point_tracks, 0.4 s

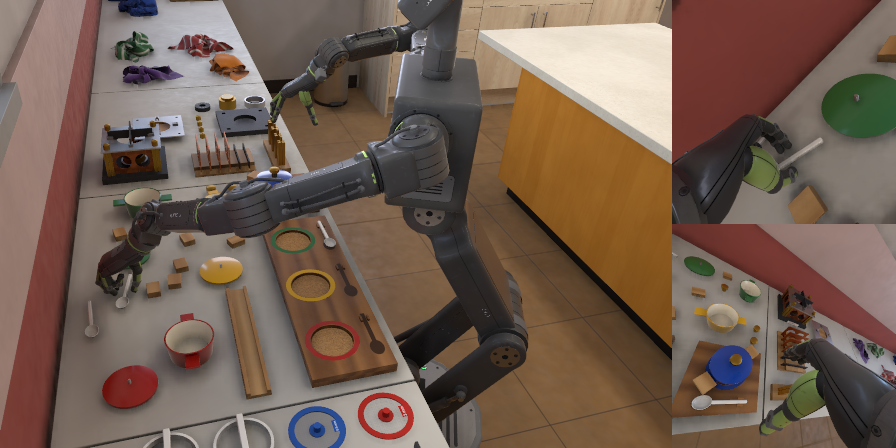R -117 -296 1691, -3 83 56, -99 -11 10, 96, tips 15 -12 123, 21 106 124, 4 106 125, -13 107 122, -28 104 102. L -491 148 1381, -2 83 55, 99 -4 10, 27, tips 15 -26 124, 24 -68 125, 7 -68 125, -10 -41 66, -22 -39 60. Base. Camera 936, 4 -83 -56
0: (293.3, 77.9, 1.624)
1: (313.8, 120.5, 1.685)
2: (273.6, 116.9, 1.696)
3: (0.015, -0.012, 0.123)
4: (0.021, 0.106, 0.124)
5: (0.004, 0.106, 0.125)
6: (-0.013, 0.107, 0.122)
7: (-0.028, 0.104, 0.102)
10: (113.3, 244.7, 1.315)
11: (133.5, 286.3, 1.383)
12: (112.6, 287.4, 1.379)
13: (0.015, -0.026, 0.124)
14: (0.024, -0.068, 0.125)
15: (0.007, -0.068, 0.125)
16: (-0.010, -0.041, 0.066)
17: (-0.022, -0.039, 0.060)
base: (0.000, 0.000, 0.000)

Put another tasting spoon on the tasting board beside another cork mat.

0: (293.5, 77.9, 1.623)
1: (314.0, 120.5, 1.684)
2: (273.8, 116.9, 1.696)
10: (113.8, 246.9, 1.318)
11: (133.8, 288.2, 1.387)
12: (112.8, 289.3, 1.382)
13: (0.015, -0.025, 0.124)
14: (0.023, -0.069, 0.125)
15: (0.006, -0.068, 0.125)
17: (-0.021, -0.039, 0.060)
